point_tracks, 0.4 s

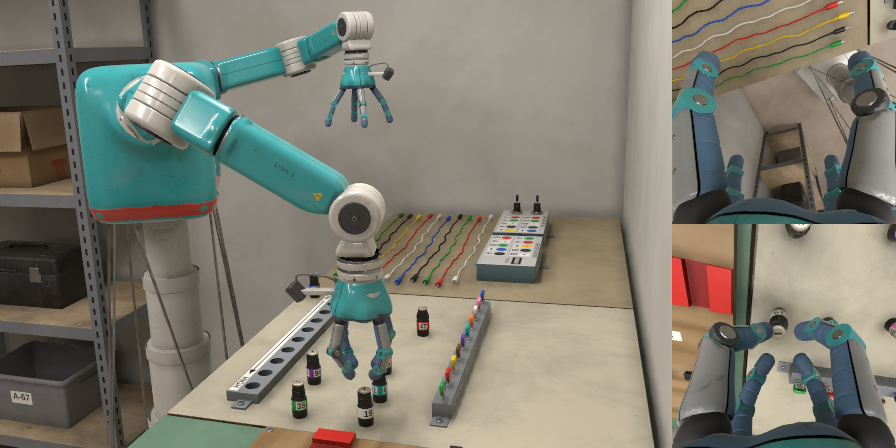R 37 193 979, 4 97 23, 79 -17 58, 31, tips 0 -22 123, 22 0 123, 0 22 123, -22 0 123. L 55 -245 1701, 5 97 23, 13 22 -97, 126, tips 0 73 123, 73 0 123, 0 -73 123, -73 0 123. Base. Camera 498, -5 -97 -23
0: (359.2, 280.5, 0.951)
1: (347.5, 370.1, 0.964)
2: (376.3, 359.5, 0.993)
3: (0.000, -0.022, 0.123)
4: (0.022, 0.000, 0.123)
5: (0.000, 0.022, 0.123)
6: (-0.022, 0.000, 0.123)
10: (356.0, 67.4, 1.674)
11: (363.4, 121.9, 1.631)
12: (353.2, 116.8, 1.772)
13: (0.000, 0.073, 0.123)
14: (0.073, 0.000, 0.123)
15: (0.000, -0.073, 0.123)
16: (-0.073, 0.000, 0.123)
base: (0.000, 0.000, 0.000)

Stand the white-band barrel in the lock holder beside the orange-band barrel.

0: (359.5, 283.4, 0.946)
1: (347.4, 373.3, 0.959)
2: (377.0, 362.7, 0.988)
4: (0.022, 0.000, 0.124)
5: (0.000, 0.023, 0.123)
6: (-0.023, 0.000, 0.123)
10: (355.9, 67.4, 1.673)
11: (363.3, 121.9, 1.631)
12: (353.1, 116.8, 1.772)
